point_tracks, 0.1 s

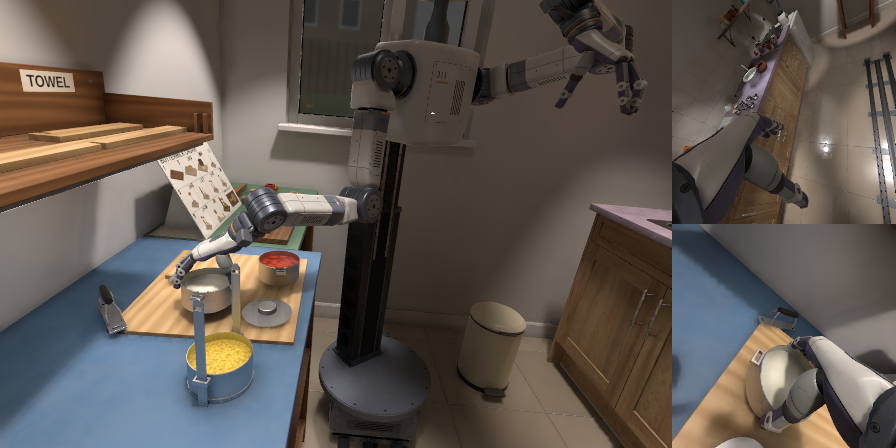R -280 140 796, -17 93 33, -99 -16 -5, 96, tips 17 -10 122, 22 111 121, 3 108 124, -13 106 121, -28 105 101. L 498 -232 708, -8 94 34, -56 -32 76, 96, tips 15 12 123, 21 -106 124, 4 -106 125, -13 -107 122, -28 -104 102. Base. Camera 495, 8 -94 -34
0: (209.9, 236.7, 0.756)
1: (233.6, 290.9, 0.799)
2: (180.3, 283.0, 0.793)
3: (0.017, -0.010, 0.122)
4: (0.022, 0.111, 0.121)
5: (0.003, 0.108, 0.124)
6: (-0.013, 0.106, 0.121)
7: (-0.028, 0.105, 0.101)
10: (612.0, 35.1, 0.667)
11: (560.3, 101.7, 0.752)
12: (626.1, 106.1, 0.664)
13: (0.015, 0.012, 0.123)
14: (0.021, -0.106, 0.124)
15: (0.004, -0.106, 0.125)
16: (-0.013, -0.107, 0.122)
17: (-0.028, -0.104, 0.102)
base: (0.000, 0.000, 0.000)

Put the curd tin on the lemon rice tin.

0: (210.5, 210.7, 0.725)
1: (232.9, 268.8, 0.767)
2: (181.1, 259.6, 0.764)
3: (0.012, 0.013, 0.124)
4: (0.021, 0.089, 0.126)
5: (0.004, 0.092, 0.126)
6: (-0.011, 0.098, 0.124)
7: (-0.028, 0.106, 0.101)
10: (612.3, 35.2, 0.668)
11: (560.6, 101.7, 0.753)
12: (626.4, 106.0, 0.665)
